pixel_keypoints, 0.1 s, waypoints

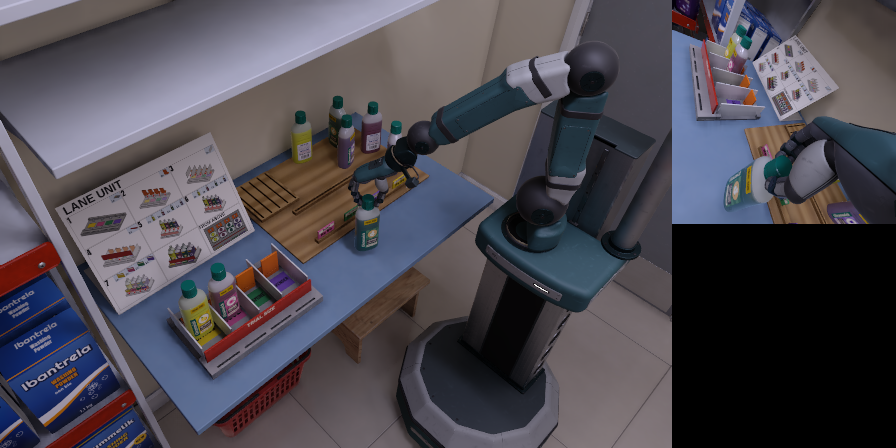R 80 -58 1398, -1 69 73, -97 -17 15, 25, tips 16 26 124, 21 66 126, 4 65 126. Base. Camera 2022, 1 -69 -72

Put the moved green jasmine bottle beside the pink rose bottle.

R533410500536465501525463499t501516495i499489497m500494498 B500500500
